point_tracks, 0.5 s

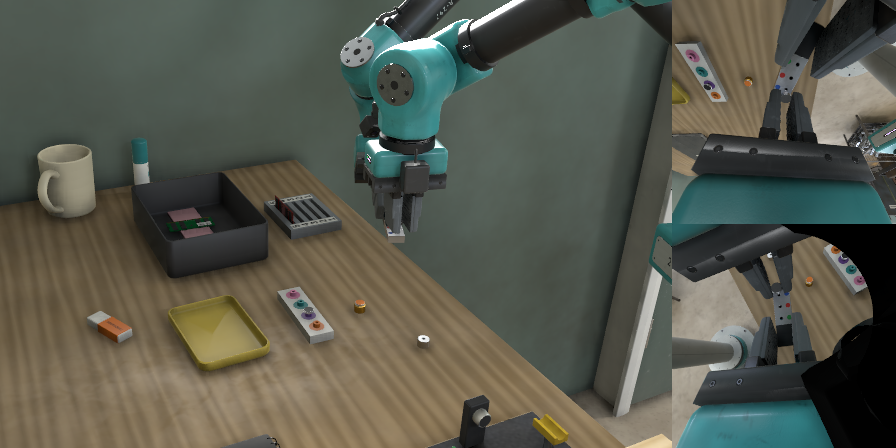R 77 -26 1124, 3 88 -47, -100 0 -7, 21. L 85 -7 1061, -3 90 44, 97 -7 22, 12. Camera 1421, 3 -89 -45
0: (385.6, 132.3, 1.180)
1: (405.3, 204.4, 1.126)
2: (376.0, 204.3, 1.123)
10: (406.7, 130.7, 1.008)
11: (411.8, 216.8, 1.065)
12: (388.8, 218.6, 1.058)

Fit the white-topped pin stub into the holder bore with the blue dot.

0: (385.7, 132.2, 1.180)
1: (397.9, 204.3, 1.125)
2: (383.5, 204.2, 1.124)
10: (406.3, 139.4, 1.013)
11: (410.3, 224.8, 1.069)
12: (389.5, 226.4, 1.063)
